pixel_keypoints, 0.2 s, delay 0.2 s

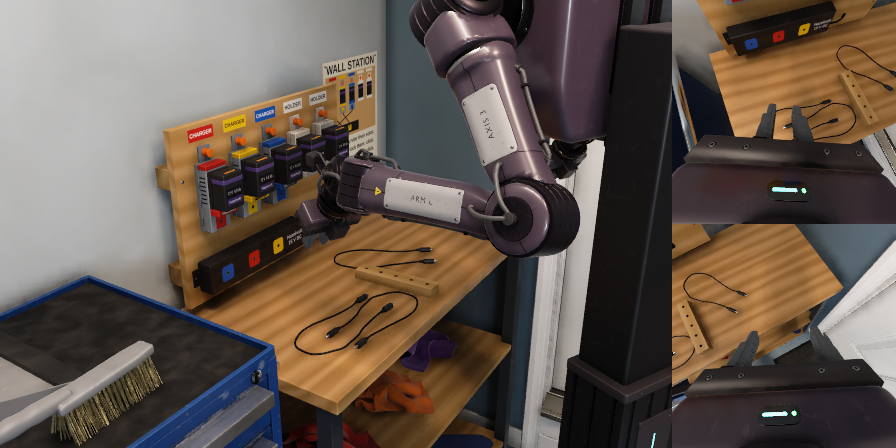R 457 -95 1537, -28 52 81, 87 -21 44, 74. L -38 28 1261, -29 50 82, 87 -22 44, 22. Base. Camera 719, -3 -93 -37

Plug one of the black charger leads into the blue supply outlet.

R725390500680442500711431500 L496472500 B501510462
